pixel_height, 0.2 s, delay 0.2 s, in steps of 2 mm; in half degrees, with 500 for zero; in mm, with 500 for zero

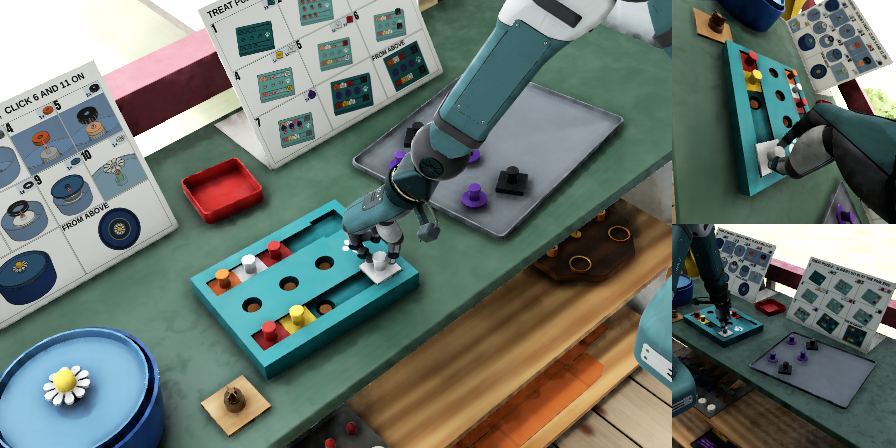R -23 902 883, 11 99 9, -96 8 26, 7, tips 15 31 125, 15 62 126, 6 44 68. Camera 1785, -6 68 73, 100 9 0

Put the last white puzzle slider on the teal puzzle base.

R378259436500500500493t500506498i500495499m500500500
